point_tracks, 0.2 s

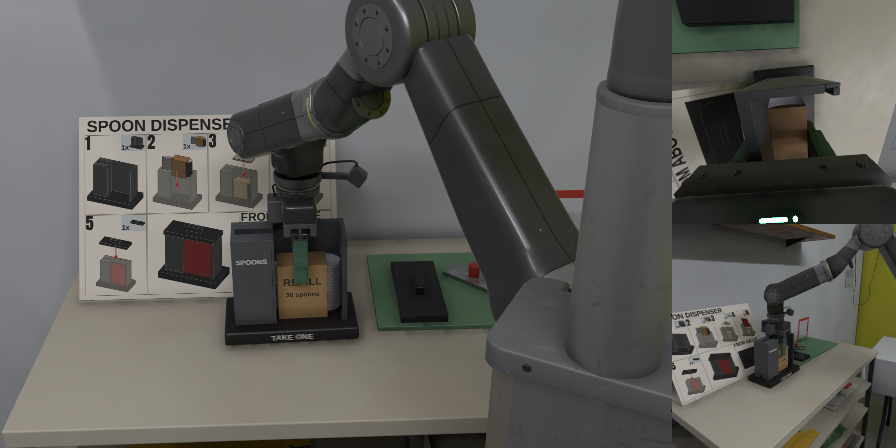R -54 62 1296, 0 91 42, 8 42 -90, 57. Base. Camera 715, 0 -90 -43
0: (297.0, 190.4, 1.245)
1: (297.7, 252.2, 1.331)
2: (300.1, 276.1, 1.261)
base: (0.000, 0.000, 0.000)

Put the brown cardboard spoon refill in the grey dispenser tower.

0: (297.1, 191.5, 1.248)
1: (297.8, 251.3, 1.339)
2: (300.4, 278.8, 1.259)
